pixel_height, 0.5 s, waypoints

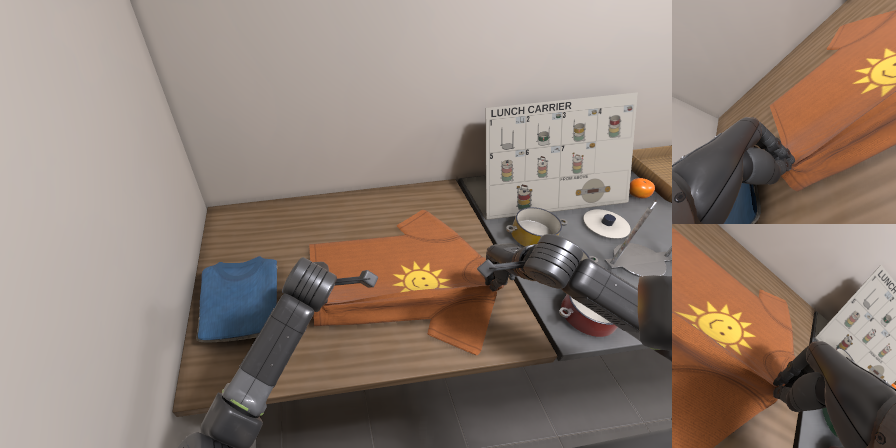R 318 703 527, 0 100 1, -10 -1 100, 0, tips 15 39 125, 21 50 126, 3 48 125, -12 47 122, -27 49 110. L -61 704 492, -1 100 0, 10 0 -99, 0, tips 13 -45 124, 22 -49 125, 4 -53 126, -12 -46 122, -28 -49 109. Base. Camera 764, -3 69 72, 100 4 0

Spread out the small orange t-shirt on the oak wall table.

R494265105505500501500t507545473i497473486m502489493r500500500l500500500 L319283105505500500500t509460474i496525486m501514492r500500500l500500500 B500500500
